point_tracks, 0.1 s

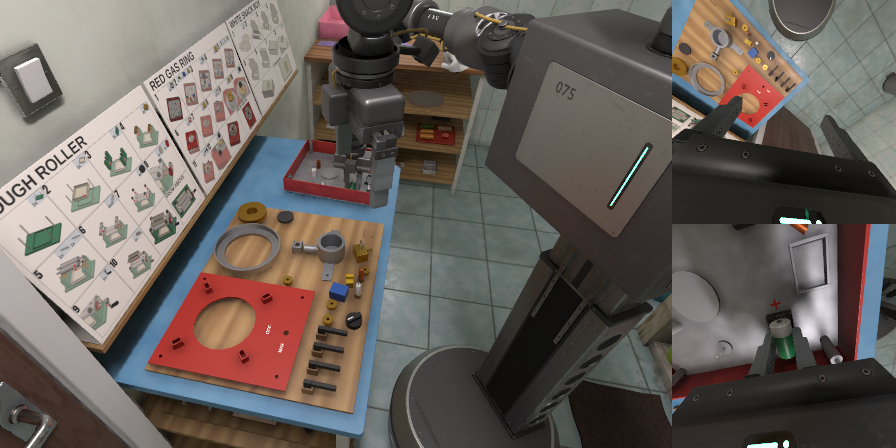R 52 -119 1209, 0 74 68, 96 19 -20, 25. L 31 -70 501, 0 73 69, 33 65 -69, 110. Base. Camera 779, 0 -73 -69
0: (353.0, 151.8, 1.128)
1: (344.7, 183.7, 1.214)
2: (358.6, 186.2, 1.205)
10: (363.6, 76.9, 0.419)
11: (379.6, 199.0, 0.456)
12: (341.6, 143.2, 0.546)
base: (0.000, 0.000, 0.000)

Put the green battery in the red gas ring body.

0: (353.2, 153.3, 1.132)
1: (348.7, 185.7, 1.215)
2: (354.9, 186.8, 1.211)
10: (363.9, 77.0, 0.418)
11: (379.9, 199.2, 0.456)
12: (341.8, 143.2, 0.545)
